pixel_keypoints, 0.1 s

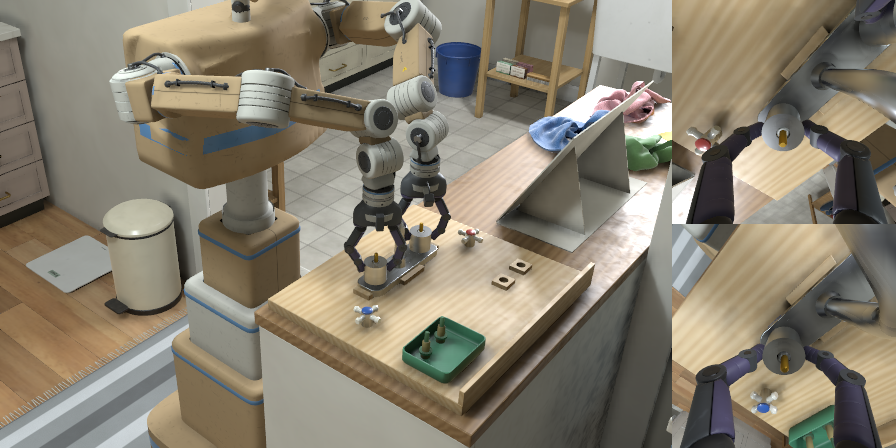R 78 81 1558, -1 85 52, 100 -4 7, 38, tips 0 -28 146, 0 27 146. L 176 20 1655, 0 85 52, -100 4 -7, 38, tips 0 27 146, 0 -28 146. Base. Camera 960, 0 -85 -52

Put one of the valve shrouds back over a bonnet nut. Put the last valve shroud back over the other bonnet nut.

R540484501528563501549561501t500517495i500477492 L586441502572516502592515501t500483495i500525492
